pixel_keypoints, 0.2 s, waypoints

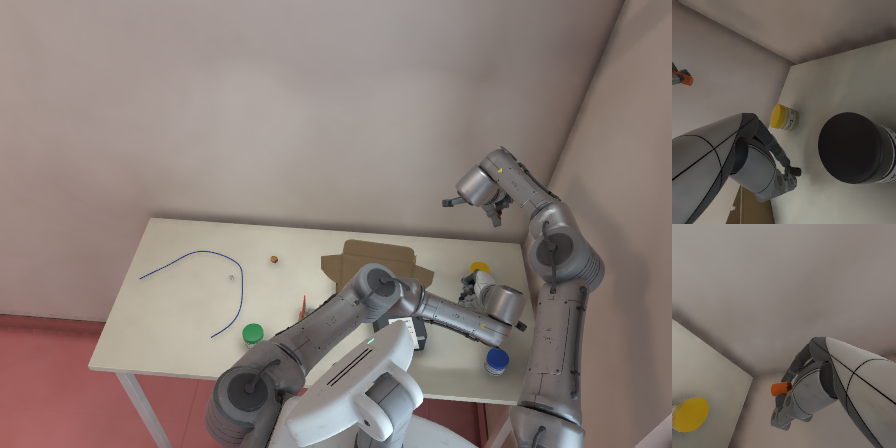R 433 -18 1457, 44 70 56, 32 -71 63, 4, tips 17 37 122, 19 66 124, 7 48 73, -11 45 64. L 349 202 1506, -47 42 77, -33 73 -60, 4, tips 16 -35 134, 17 -64 136, 7 -47 74, -11 -45 66. Base. Camera 2061, 2 -68 -74

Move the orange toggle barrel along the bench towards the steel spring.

R635434487649486492649480488t499503499i500496498m500500500r500500501 L662592475630616480632609477t501495499i501505499m500500500r500500500 B500500500
